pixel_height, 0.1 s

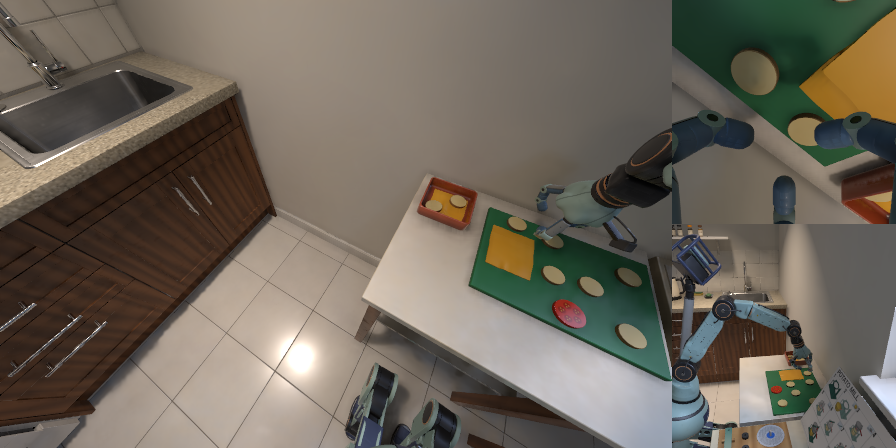R 512 439 315, 15 95 28, -95 6 30, 48, tips 0 -32 133, 28 16 133, -28 16 133. Base. Camera 514, 0 82 57, 100 0 0

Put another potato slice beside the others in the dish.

R557231052476493510499t500501500i499500500m500500500 B500500500
